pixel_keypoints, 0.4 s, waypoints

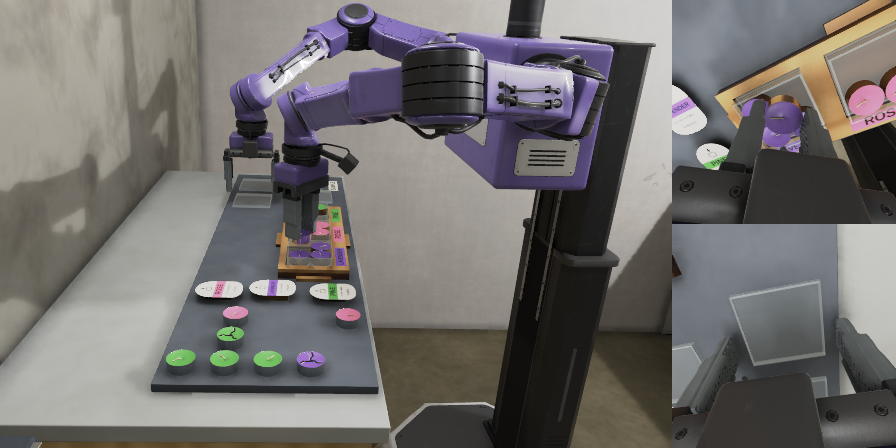R -195 -88 1340, -4 93 35, -100 -2 -6, 94. L -62 8 1027, -4 94 35, 57 -27 77, 35. Base. Camera 454, 4 -93 -36

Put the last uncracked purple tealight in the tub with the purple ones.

R415366499440443499391441499 L465408508472500507454510511 B500500500
